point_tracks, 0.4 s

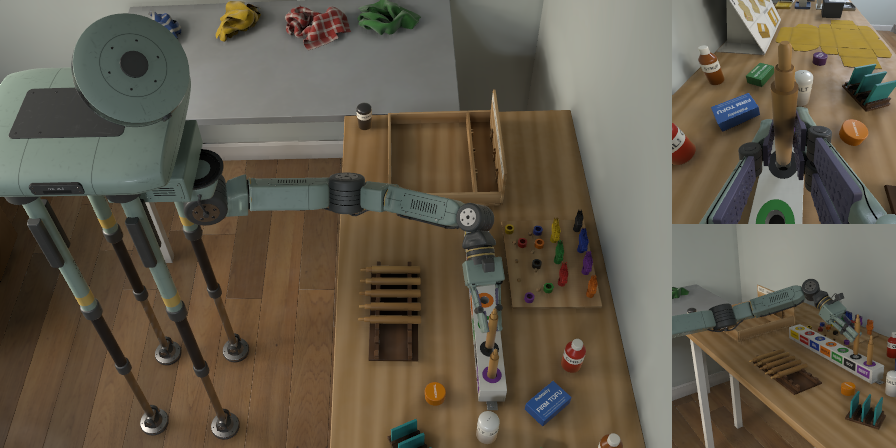R 351 227 1776, 11 98 -18, -99 12 0, 19. Base. Camera 1680, -7 -63 -77
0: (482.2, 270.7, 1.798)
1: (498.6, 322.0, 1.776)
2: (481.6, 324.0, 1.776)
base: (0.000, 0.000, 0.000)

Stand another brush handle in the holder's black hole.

0: (482.1, 272.0, 1.804)
1: (496.7, 323.3, 1.781)
2: (483.1, 324.9, 1.781)
